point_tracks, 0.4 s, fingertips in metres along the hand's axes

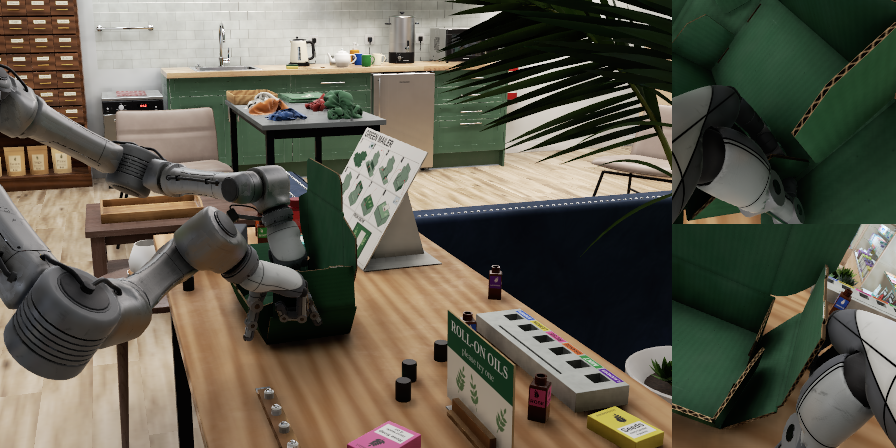R -90 172 1367, 2 86 51, 96 -15 21, 72, tips 9 -10 133, 15 111 135, 7 47 80, -11 44 71. L -92 145 1659, 15 85 50, -32 -44 84, 0, tips 18 -39 121, 21 -53 119, 7 -49 68, -11 -47 60. Base. Camera 571, -1 -97 -26
0: (277.9, 264.9, 1.307)
1: (255.5, 328.7, 1.358)
2: (308.5, 318.9, 1.377)
3 thumb: (0.009, -0.010, 0.133)
4 index: (0.015, 0.111, 0.135)
5 middle: (0.007, 0.047, 0.080)
6 ring: (-0.011, 0.044, 0.071)
10: (279.9, 244.4, 1.599)
11: (289.4, 290.6, 1.668)
12: (292.0, 295.6, 1.651)
13 thumb: (0.018, -0.039, 0.121)
14 index: (0.021, -0.053, 0.119)
15 middle: (0.007, -0.049, 0.068)
16 ring: (-0.011, -0.047, 0.060)
base: (0.000, 0.000, 0.000)

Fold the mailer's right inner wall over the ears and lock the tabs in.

0: (265.2, 247.0, 1.349)
1: (252.6, 313.8, 1.394)
2: (304.6, 301.9, 1.403)
3 thumb: (0.008, -0.010, 0.133)
4 index: (0.017, 0.113, 0.134)
6 ring: (-0.011, 0.043, 0.071)
10: (279.8, 251.6, 1.605)
11: (288.7, 297.3, 1.674)
12: (291.3, 302.4, 1.657)
13 thumb: (0.021, -0.066, 0.110)
14 index: (0.023, -0.038, 0.111)
15 middle: (0.007, -0.049, 0.067)
